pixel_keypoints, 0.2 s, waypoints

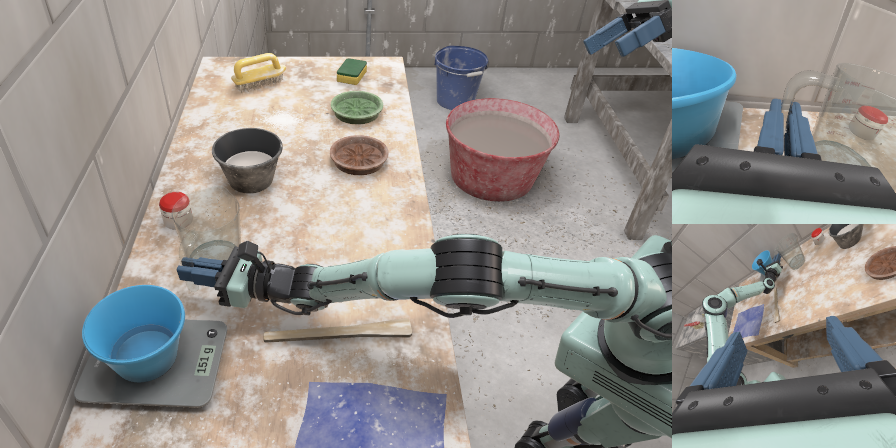R 466 -307 1030, -84 54 7, -11 -30 95, 94. L -257 79 1043, -97 -12 21, 24 -67 71, 9. Camera 847, 0 -75 -66

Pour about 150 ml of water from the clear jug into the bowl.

R830173500 L416586505358557512346587499
